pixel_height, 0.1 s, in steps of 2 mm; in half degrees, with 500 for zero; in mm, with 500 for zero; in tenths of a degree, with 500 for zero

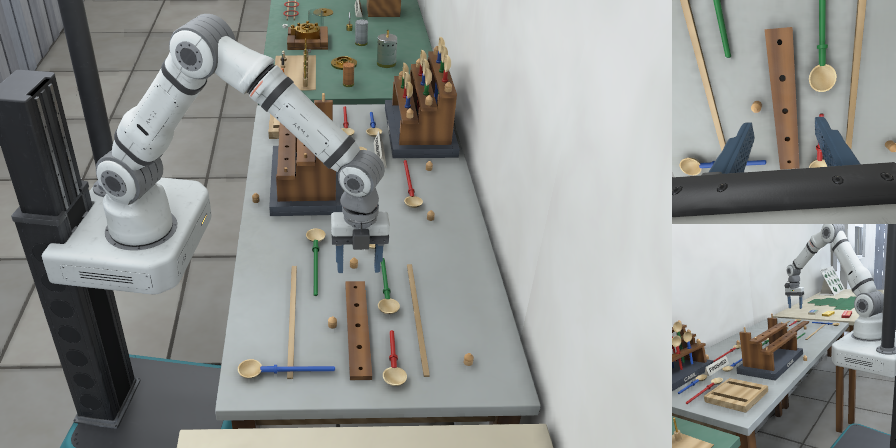R 48 968 1141, 0 100 1, 100 0 3, 64. Base. Camera 1969, 0 60 80, 100 0 0

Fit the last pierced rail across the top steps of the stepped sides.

R358289480499501500500 B500500500
